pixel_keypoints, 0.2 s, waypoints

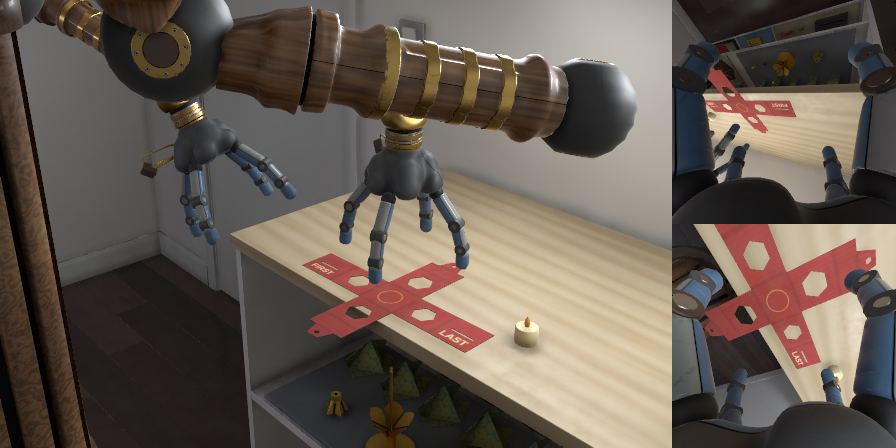R 112 39 1386, 2 91 41, 88 18 -43, 192, tips 0 -106 179, 105 0 179, 0 105 179, -105 0 179. L -174 -25 1502, 46 86 22, -82 31 49, 195, tips 0 110 179, 110 0 179, 0 -110 179, -110 0 179. Base. Camera 725, -2 -91 -42

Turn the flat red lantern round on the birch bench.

R557454519508525530607577508t500500500i500500500m500500500r500500500 L366398507359510507438459491r500500500 B500500500
